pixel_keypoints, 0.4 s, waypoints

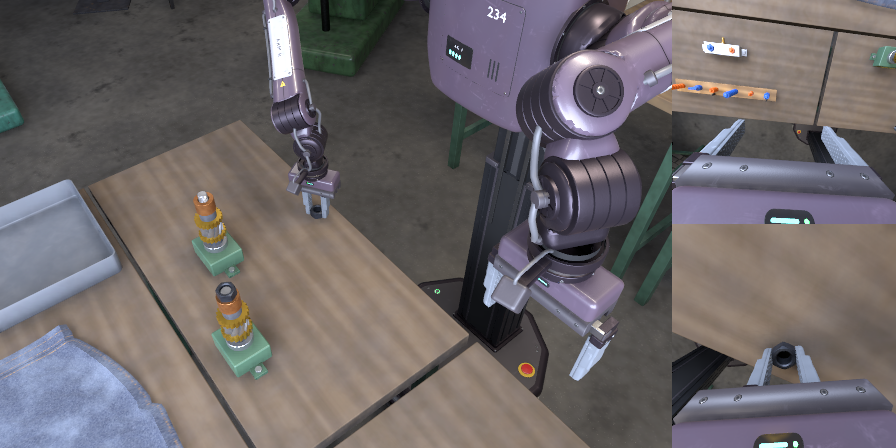R -45 -34 1391, 5 69 72, -93 -23 28, 31. L 219 116 634, 4 69 72, -61 -56 57, 110. Base. Camera 993, -4 -69 -72

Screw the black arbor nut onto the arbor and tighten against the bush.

R474411485484470488470466484 L722550500 B500500500
